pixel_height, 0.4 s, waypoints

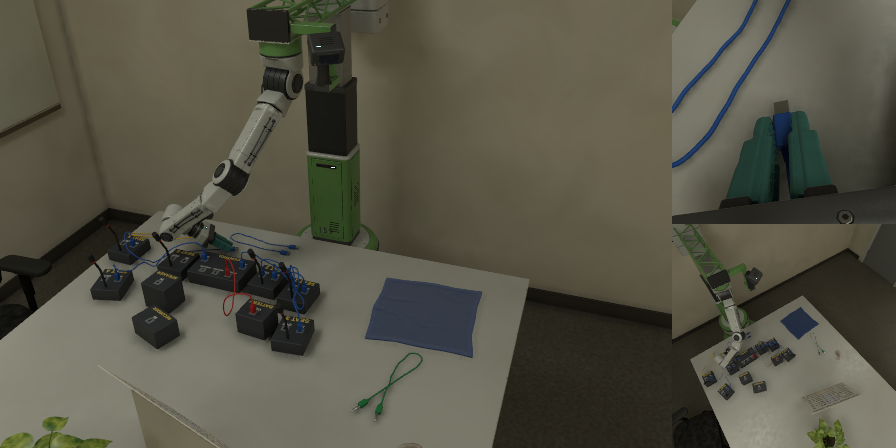R -435 1289 2009, 78 62 6, 8 0 -100, 14. Base. Camera 1314, -2 51 86, 100 3 0

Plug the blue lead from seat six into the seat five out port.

R204224140499513545486 B500500500
